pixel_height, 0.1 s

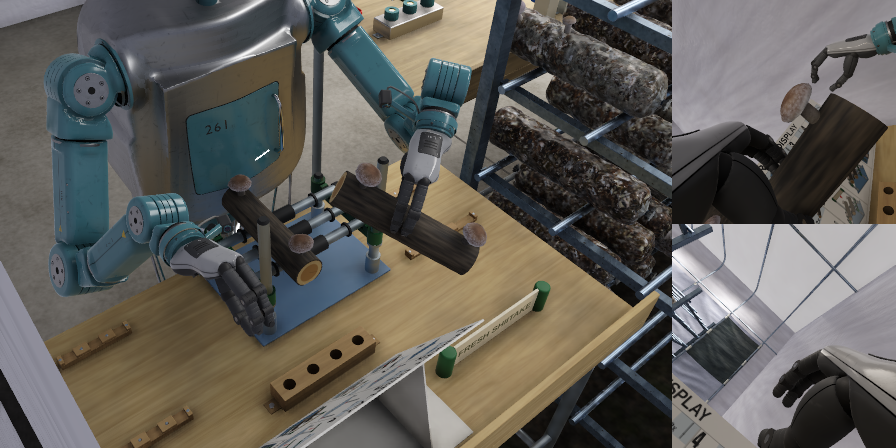R -80 732 552, 51 57 -64, 36 -82 -45, 35, tips 15 22 124, 24 72 125, 6 72 126. L 126 755 779, -23 92 -30, 7 33 94, 52, tips 15 -12 124, 23 -79 125, 6 -79 126. Base. Camera 1066, 2 70 71, 100 -3 0

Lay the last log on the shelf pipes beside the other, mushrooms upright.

R254322334500500500499t500500500i500499500m500500500 L375198309498517500485t501480497i499509499m500508498 B500500500
